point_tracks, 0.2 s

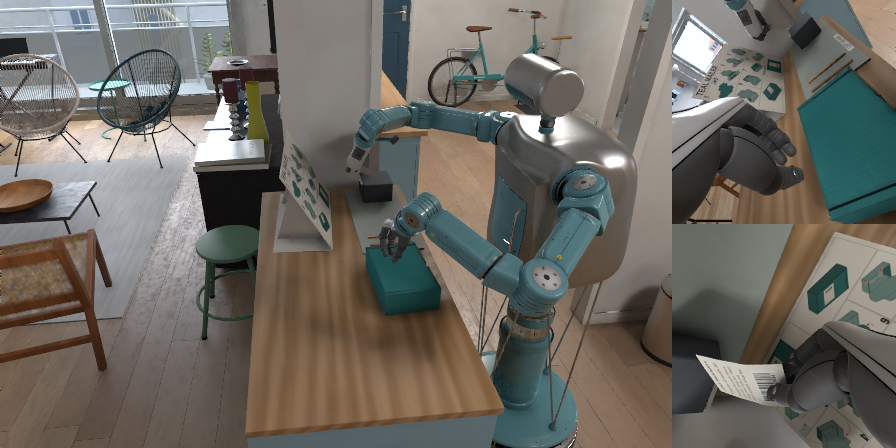R 69 -208 1720, -4 2 100, -51 86 -4, 0, tips 15 40 124, 22 49 125, 5 53 124. L 144 78 1275, -9 83 54, 37 54 -76, 13, tips 15 -33 125, 21 -61 125, 4 -61 126. Base. Camera 1737, -2 -86 -50
0: (357.7, 157.4, 1.600)
1: (356.4, 160.3, 1.721)
2: (353.4, 165.2, 1.720)
3: (0.015, 0.040, 0.124)
4: (0.022, 0.049, 0.125)
5: (0.005, 0.053, 0.124)
10: (398.9, 213.9, 1.209)
11: (394.3, 257.3, 1.262)
12: (388.4, 249.6, 1.288)
13: (0.015, -0.033, 0.125)
14: (0.021, -0.061, 0.125)
15: (0.004, -0.061, 0.126)
base: (0.000, 0.000, 0.000)

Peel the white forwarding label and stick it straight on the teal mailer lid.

0: (370.7, 162.1, 1.565)
1: (360.5, 164.5, 1.682)
2: (358.5, 169.9, 1.680)
3: (0.018, 0.054, 0.119)
4: (0.020, 0.040, 0.121)
5: (0.005, 0.049, 0.123)
10: (399.0, 214.0, 1.209)
11: (394.4, 257.4, 1.262)
12: (388.4, 249.8, 1.287)
13: (0.015, -0.032, 0.125)
14: (0.021, -0.061, 0.126)
